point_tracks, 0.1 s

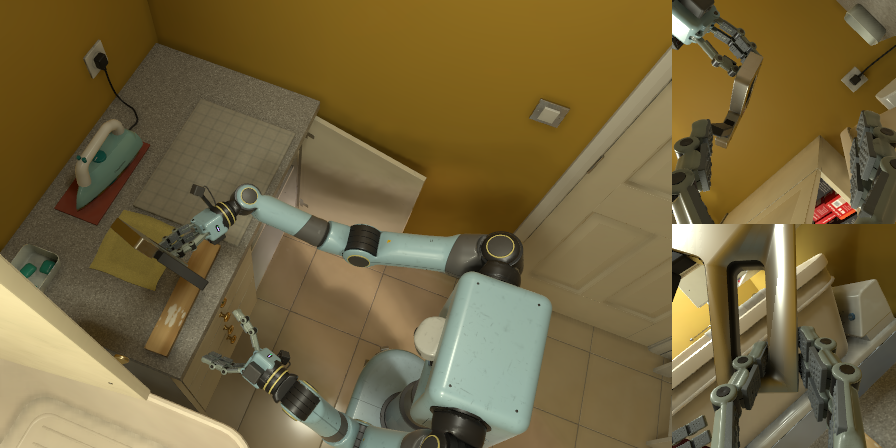R -382 68 1262, -70 56 -44, -66 -28 69, 24. L -255 241 1230, -78 -58 23, -53 81 24, 104. Camera 2403, 9 -45 -89
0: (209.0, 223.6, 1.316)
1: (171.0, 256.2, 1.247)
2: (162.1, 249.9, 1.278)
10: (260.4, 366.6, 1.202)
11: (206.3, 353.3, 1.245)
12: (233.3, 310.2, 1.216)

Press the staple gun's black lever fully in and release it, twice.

0: (209.1, 223.8, 1.314)
1: (168.6, 254.5, 1.253)
2: (164.6, 251.7, 1.267)
10: (255.9, 358.6, 1.169)
11: (197.7, 339.8, 1.194)
12: (236.7, 297.4, 1.192)
